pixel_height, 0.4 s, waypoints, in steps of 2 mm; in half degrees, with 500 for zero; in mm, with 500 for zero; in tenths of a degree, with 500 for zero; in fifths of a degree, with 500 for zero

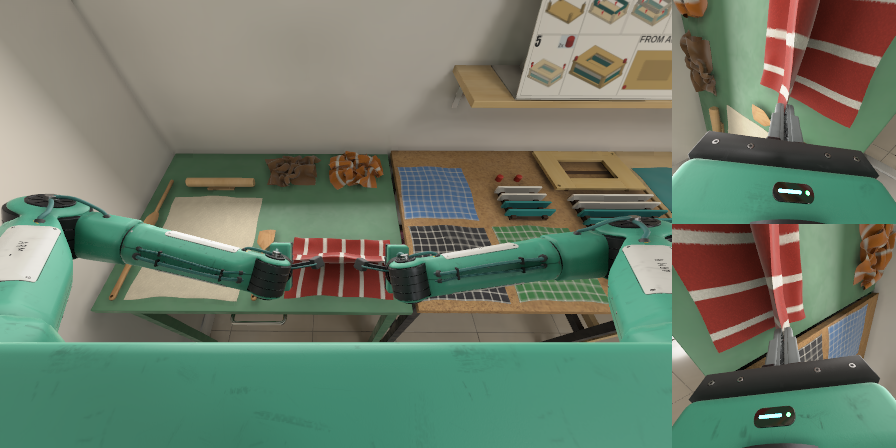R 145 645 323, 1 80 60, 1 -60 80, 3. L -131 645 327, 0 81 59, 0 59 -81, 3. Base. Head 0 55. Camera 1506, 0 82 57, 100 0 0

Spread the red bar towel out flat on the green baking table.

R386276413513499500501 L288274413513500500501 B500500500 E500499
